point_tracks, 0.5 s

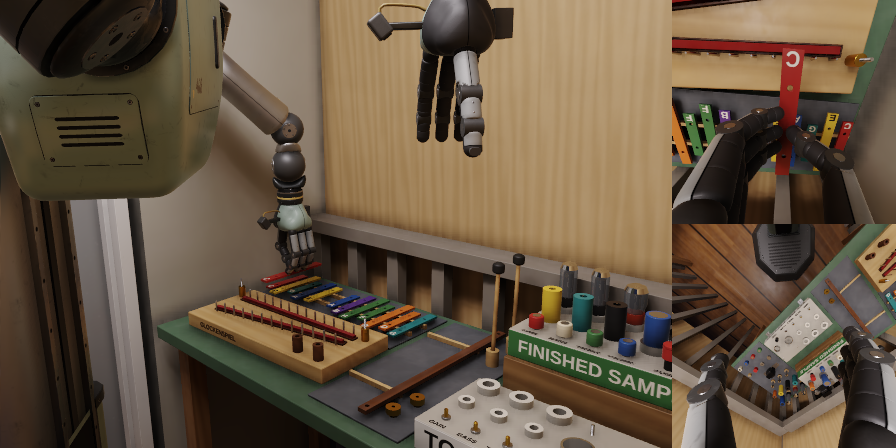R 132 -100 674, 2 97 23, -4 -23 97, 126, tips 0 -75 145, 23 74 147, 0 74 147, -23 74 147. L -100 93 1419, 3 97 24, -70 -15 70, 3, tips 0 11 146, 23 -9 147, 0 -9 146, -23 -9 147. Base. Camera 531, -3 -97 -24
0: (457.2, 19.2, 0.646)
1: (471.5, 139.6, 0.603)
2: (440.8, 127.7, 0.745)
3: (0.000, -0.075, 0.145)
4: (0.023, 0.074, 0.147)
5: (0.000, 0.074, 0.147)
6: (-0.023, 0.074, 0.147)
10: (289.9, 212.9, 1.390)
11: (289.1, 262.1, 1.427)
12: (295.5, 264.0, 1.411)
13: (0.000, 0.011, 0.146)
14: (0.023, -0.009, 0.147)
15: (0.000, -0.009, 0.146)
16: (-0.023, -0.009, 0.147)
base: (0.000, 0.000, 0.000)

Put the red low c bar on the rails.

0: (457.4, 19.2, 0.646)
1: (471.8, 139.7, 0.603)
2: (441.0, 127.6, 0.745)
10: (241.6, 219.0, 1.354)
11: (241.9, 269.5, 1.390)
12: (247.3, 271.3, 1.376)
13: (0.000, 0.000, 0.141)
14: (0.023, -0.003, 0.145)
15: (0.000, -0.005, 0.144)
16: (-0.023, -0.002, 0.144)
